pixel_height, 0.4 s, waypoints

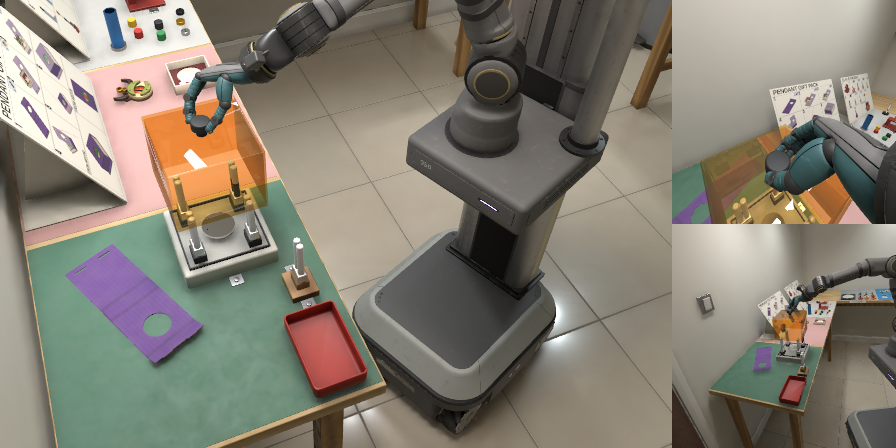R -207 723 851, -37 76 -54, -82 0 57, 25, tips 12 20 104, 17 56 105, 3 58 106. Base. Camera 1008, 1 75 66, 100 -1 0

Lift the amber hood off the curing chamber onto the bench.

R174058356500500500485t504520494i500486496m501492497 B500500500
